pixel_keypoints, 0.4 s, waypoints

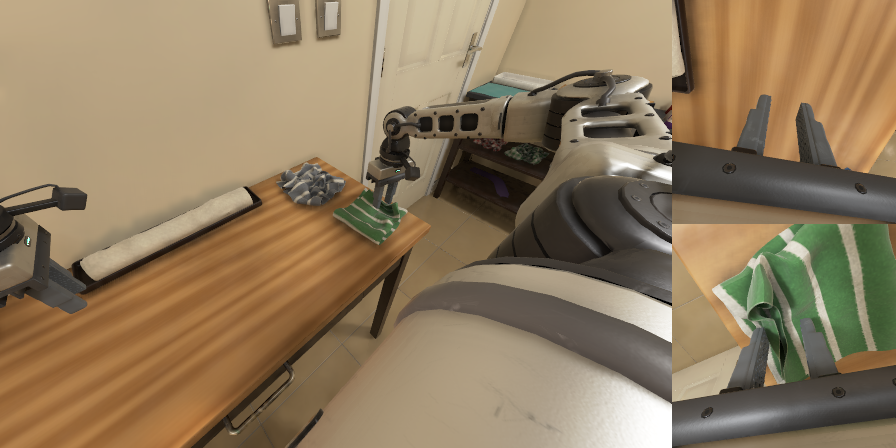R 128 -63 651, -6 74 67, -84 32 -43, 32. L -393 107 353, 1 70 71, 63 55 -55, 26. Base. Head -43 46. Camera 1259, 0 -70 -72

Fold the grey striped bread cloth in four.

R565395526564447526549456535 L154528500 E501500
